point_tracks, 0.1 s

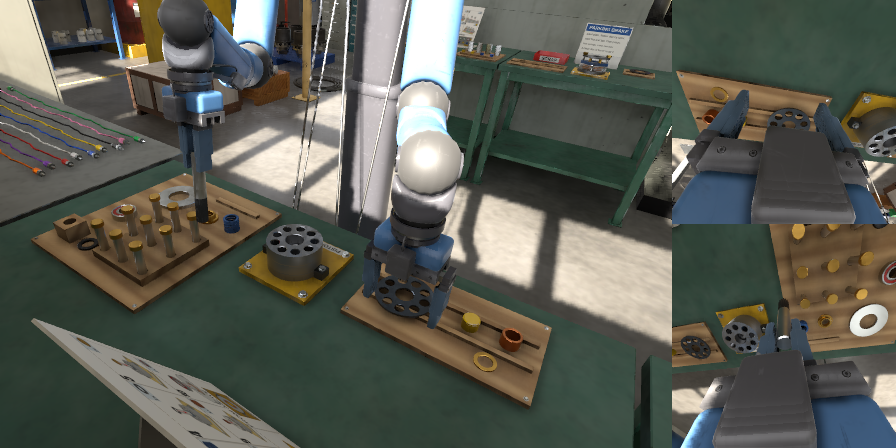R -242 -108 712, -7 89 44, -83 -30 46, 22. L 97 114 601, -5 83 55, -83 -34 43, 94. Base. Camera 516, 5 -83 -55
0: (190.9, 89.7, 0.659)
1: (204.9, 163.7, 0.702)
2: (188.7, 158.3, 0.722)
10: (413.5, 233.5, 0.534)
11: (367.1, 284.5, 0.625)
12: (437.1, 317.1, 0.576)
base: (0.000, 0.000, 0.000)

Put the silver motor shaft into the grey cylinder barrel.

0: (221.0, 95.4, 0.653)
1: (230.1, 167.5, 0.706)
2: (221.9, 164.7, 0.715)
10: (413.5, 233.4, 0.535)
11: (367.0, 284.4, 0.625)
12: (437.0, 317.1, 0.576)
